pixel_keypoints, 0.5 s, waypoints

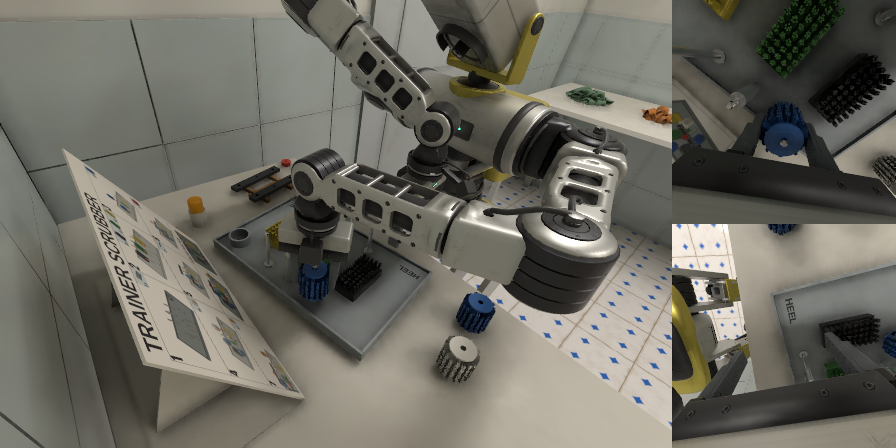R 147 4 662, -7 78 62, -64 44 -63, 109. L -38 96 589, -7 78 62, 98 16 -9, 53. Base. Camera 511, 7 -79 -61

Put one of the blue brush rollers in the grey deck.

R587423501588482500555524500 L480511517495592516461583514 B499500500
